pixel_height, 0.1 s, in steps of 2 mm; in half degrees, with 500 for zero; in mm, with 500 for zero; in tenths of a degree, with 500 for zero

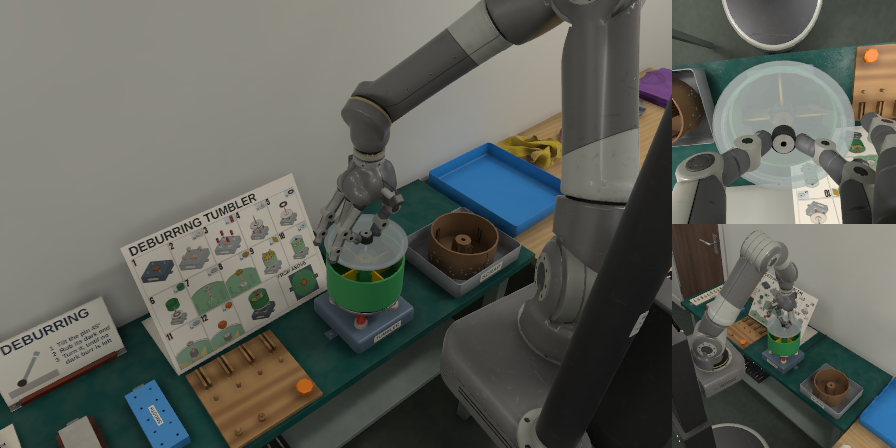R 58 748 879, 0 100 0, -87 0 -49, 24, tips 0 -25 175, 30 94 176, 0 22 178, -30 95 176. Base. Camera 1812, 0 64 77, 100 1 0

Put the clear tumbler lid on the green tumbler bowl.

R365233528500500500485t500512496i500500500m500480492r500500500 B500500500
